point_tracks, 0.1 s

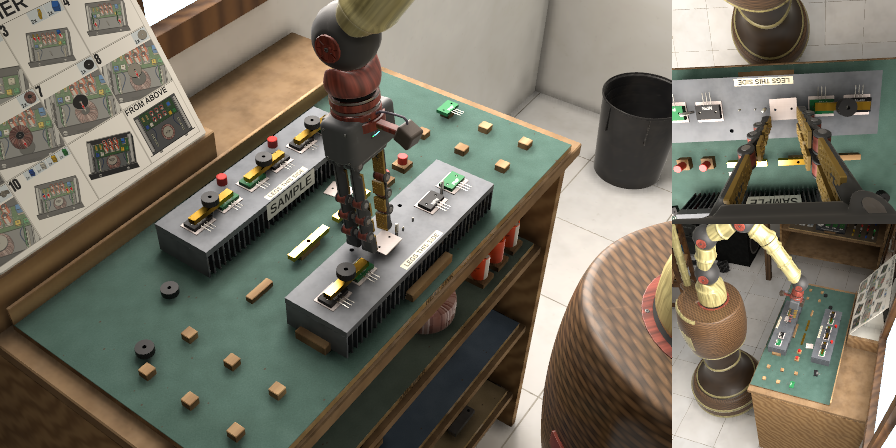R 48 2 1191, 13 80 58, -61 53 -59, 38. Base. Camera 890, -2 -74 -67
0: (360.6, 148.6, 1.121)
1: (383.2, 213.0, 1.208)
2: (358.1, 235.6, 1.174)
base: (0.000, 0.000, 0.000)

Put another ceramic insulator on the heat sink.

0: (360.8, 149.4, 1.121)
1: (383.5, 213.8, 1.208)
2: (359.0, 235.7, 1.176)
